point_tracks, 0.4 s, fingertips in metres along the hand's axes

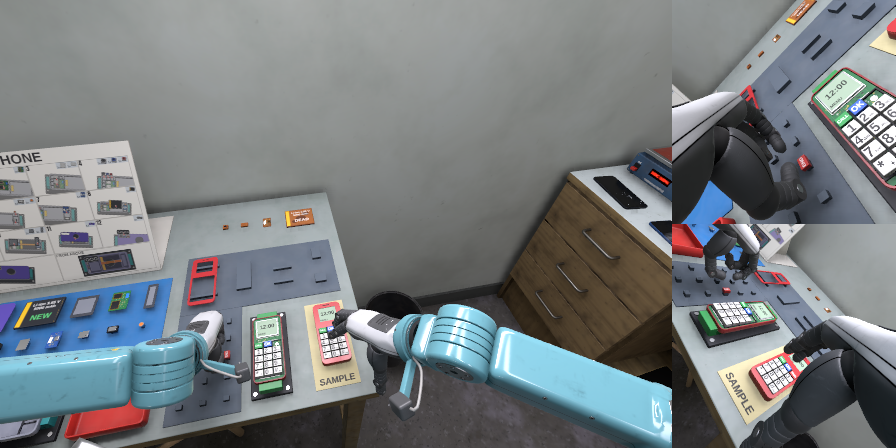R 34 225 549, -17 74 65, -63 -59 51, 96, tips 15 -12 123, 21 106 124, 4 106 125. L -215 238 609, -1 70 71, 19 70 -69, 7, tips 18 -32 107, 18 -63 108, 7 -44 74. Base. Camera 1455, 0 -71 -71
0: (372.9, 317.7, 0.471)
1: (379.7, 386.5, 0.519)
2: (333.7, 331.3, 0.578)
3 thumb: (0.015, -0.012, 0.123)
4 index: (0.021, 0.106, 0.124)
5 middle: (0.004, 0.106, 0.125)
10: (201.2, 319.2, 0.523)
11: (219.2, 357.9, 0.600)
12: (219.9, 344.0, 0.618)
13 thumb: (0.018, -0.032, 0.107)
14 index: (0.018, -0.063, 0.108)
15 middle: (0.007, -0.044, 0.074)
base: (0.000, 0.000, 0.000)

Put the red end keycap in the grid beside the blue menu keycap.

0: (373.0, 317.8, 0.471)
1: (379.8, 386.6, 0.519)
2: (333.8, 331.4, 0.578)
10: (203.5, 320.4, 0.531)
11: (221.1, 359.1, 0.606)
12: (221.8, 344.2, 0.626)
13 thumb: (0.018, -0.030, 0.107)
14 index: (0.018, -0.064, 0.108)
